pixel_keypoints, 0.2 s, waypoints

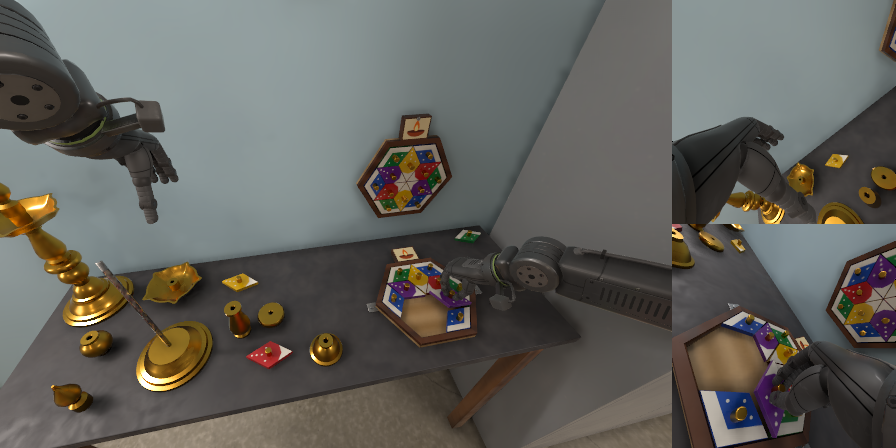R 259 154 601, 1 76 65, -63 -50 59, 6, tips 13 29 105, 20 47 105, 6 48 106, -8 34 51, -18 34 46. L -244 -42 376, 0 76 65, 22 63 -74, 81, tips 13 10 103, 18 -89 104, 3 -90 105, -11 -90 102, -24 -88 86. Base. Camera 553, 0 -76 -65

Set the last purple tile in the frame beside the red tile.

R629549506616607509608598502t500505499i500498499m500497499r500500500l501499501 L280319500 B500500500
